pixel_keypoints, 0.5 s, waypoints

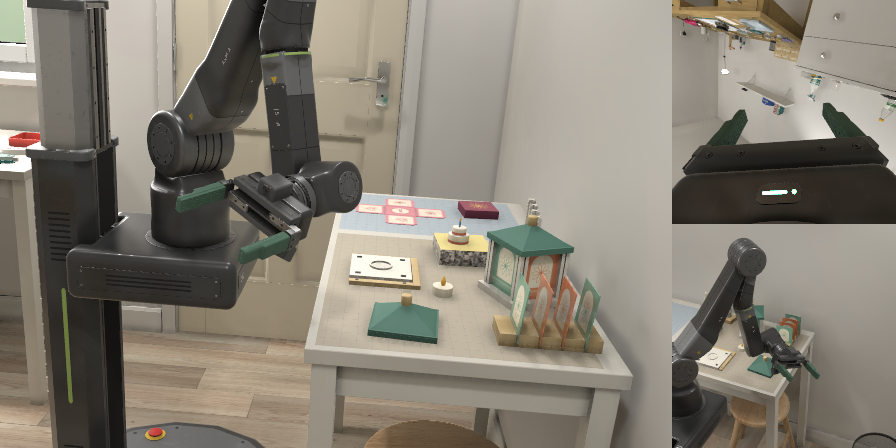R -150 5 886, -64 27 -72, 72 53 -45, 110. Base. Camera 517, 6 -95 -30

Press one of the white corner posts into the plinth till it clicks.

R446469501348464501414545500 B502492507
